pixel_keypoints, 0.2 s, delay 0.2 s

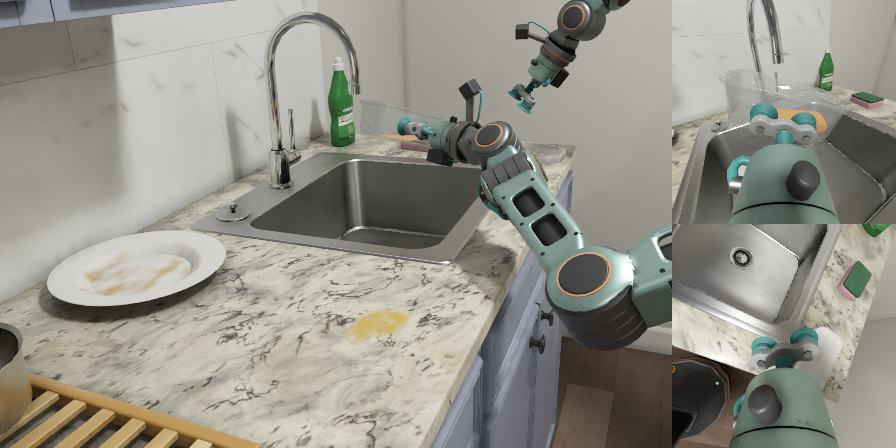R 374 -248 1295, -46 70 54, -20 -68 71, 40. L 139 -169 1134, -60 -28 75, 77 7 64, 0. Camera 1340, -7 -93 -37

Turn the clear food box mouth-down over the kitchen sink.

R721243484684327488676303489 L622377497577373502572360504
